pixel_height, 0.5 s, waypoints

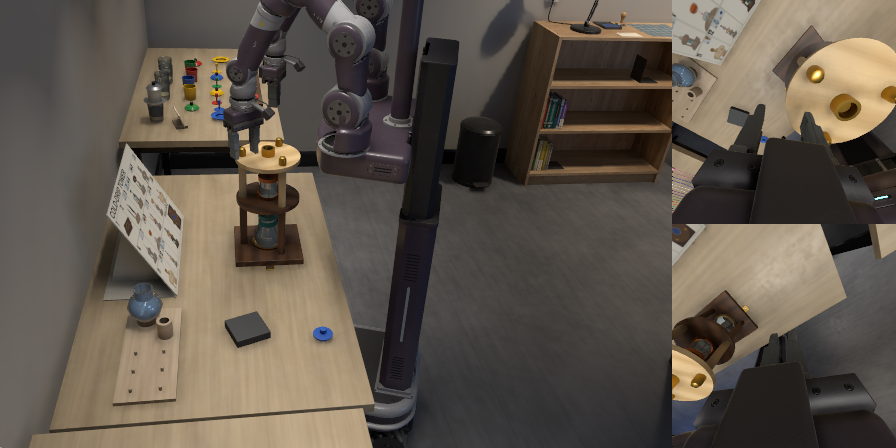R -153 743 1931, 0 100 0, 24 0 97, 13. L -203 745 1570, 1 100 1, 74 -1 67, 52. Base. Camera 1103, 3 52 85, 100 -6 0

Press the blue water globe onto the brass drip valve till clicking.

R273101361500500500500 L193200283499488501520 B500500500
